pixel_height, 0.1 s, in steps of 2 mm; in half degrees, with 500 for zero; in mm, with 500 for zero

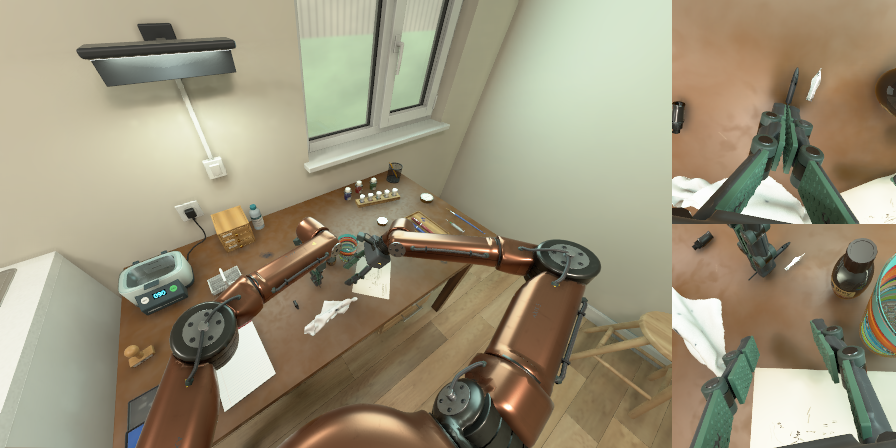R 51 724 476, -57 82 -2, -4 -1 100, 60. L -72 756 463, 0 100 -1, 84 0 55, 0. Camera 1532, 0 70 71, 100 0 0

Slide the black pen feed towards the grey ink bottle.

R349272404 L320277388498504499499
